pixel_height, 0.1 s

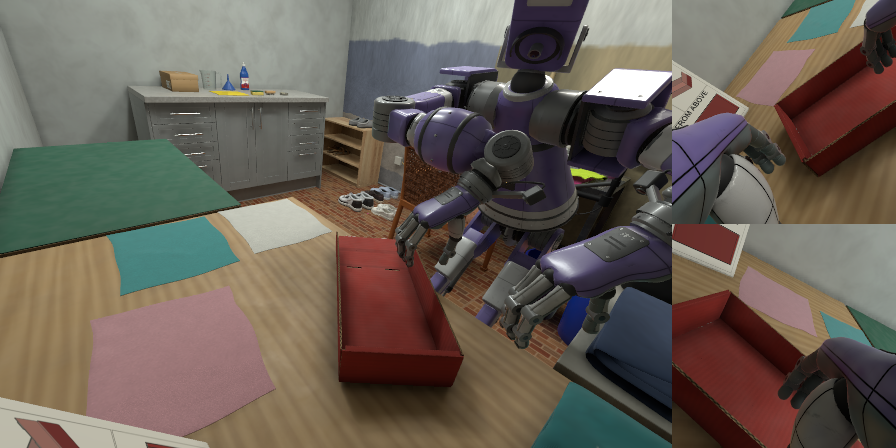R 194 307 478, -4 100 -1, -98 -4 -18, 55, tips 15 12 125, 21 82 125, 4 82 125, -12 82 121. L 284 258 277, 6 100 0, 100 -6 0, 85, tips 15 3 124, 21 -97 125, 4 -97 125, -13 -97 122. Base. Camera 406, 4 46 89, 100 -8 0

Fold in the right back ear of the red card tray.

R419250104498485505499t500500500i500500500m500500500r500500500 L550322148500500500499t500499500i500499500m500500500r500500500
